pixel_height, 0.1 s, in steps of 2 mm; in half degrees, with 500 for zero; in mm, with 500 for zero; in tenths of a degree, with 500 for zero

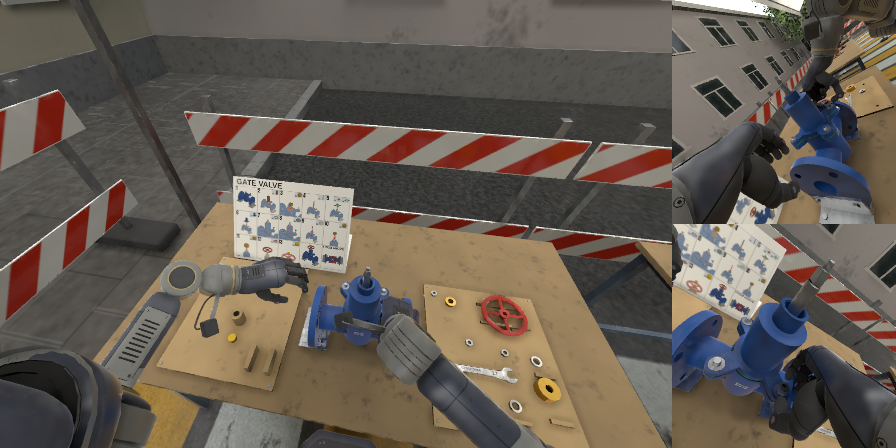R 109 587 251, -6 100 2, 31 0 95, 15, tips 18 26 107, 17 68 108, 6 44 72, -10 41 62, -21 40 58. L -102 547 319, 43 89 15, -84 46 -30, 40, tips 15 -19 124, 21 -74 125, 4 -74 125, -12 -75 122, -28 -77 109. Base. Camera 1490, 0 70 71, 100 0 0

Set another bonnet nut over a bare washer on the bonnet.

R383325458500500500499t500500500m500500502r500500502l500499502 L292292471500500500501t500500499i500500500m500500500r500500500l500500500 B500500500
